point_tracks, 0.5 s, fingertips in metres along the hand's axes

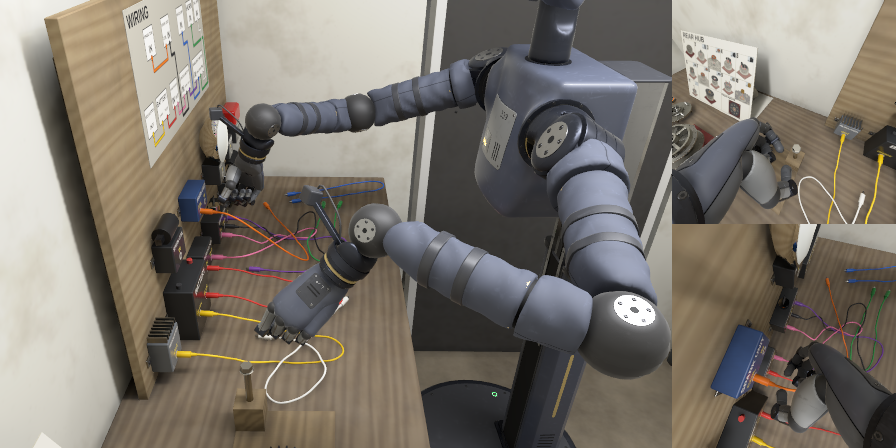R -251 -34 1196, -45 89 -7, 0 8 100, 11, tips 17 29 107, 17 66 108, 7 43 74, -10 40 66, -22 39 60. L -82 147 832, -28 49 82, 68 -51 53, 11, tips 18 -29 106, 18 -65 108, 6 -43 74, -10 -40 66, -21 -39 60. Base. Camera 781, 1 -86 -51
0: (246.9, 159.6, 1.204)
1: (220.1, 206.7, 1.181)
2: (223.0, 208.2, 1.211)
3 thumb: (0.017, 0.029, 0.107)
4 index: (0.017, 0.066, 0.108)
5 middle: (0.007, 0.043, 0.074)
6 ring: (-0.010, 0.040, 0.066)
7 little: (-0.022, 0.039, 0.060)
10: (299.2, 288.0, 0.733)
11: (288.7, 312.9, 0.840)
12: (274.2, 324.9, 0.824)
13 thumb: (0.018, -0.029, 0.106)
14 index: (0.018, -0.065, 0.108)
15 middle: (0.006, -0.043, 0.074)
16 ring: (-0.010, -0.040, 0.066)
17 little: (-0.021, -0.039, 0.060)
base: (0.000, 0.000, 0.000)

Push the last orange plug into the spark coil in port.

0: (271.2, 148.8, 1.194)
1: (252.1, 199.5, 1.173)
2: (251.0, 199.6, 1.203)
5 middle: (0.007, 0.043, 0.073)
6 ring: (-0.009, 0.040, 0.065)
7 little: (-0.021, 0.039, 0.059)
10: (299.6, 287.7, 0.733)
11: (289.1, 312.6, 0.840)
12: (274.4, 324.6, 0.824)
17 little: (-0.021, -0.039, 0.059)
